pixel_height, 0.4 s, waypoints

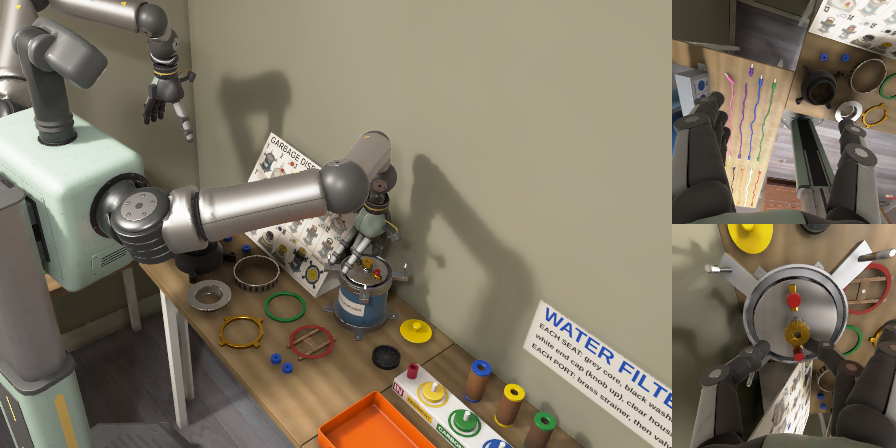R 157 1017 1227, -1 100 1, -76 0 -65, 38, tips 0 -26 144, 23 103 129, 0 30 148, -23 102 130. L -379 852 1516, 0 100 0, 76 0 -65, 126, tips 0 76 145, 23 -74 147, 0 -74 147, -23 -74 147. Base. Camera 1201, 4 60 80, 100 -7 0

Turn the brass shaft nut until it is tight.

R361260184500500500494t500499500i500500500m500494498r500500500 L170125348500500500500 B500500501
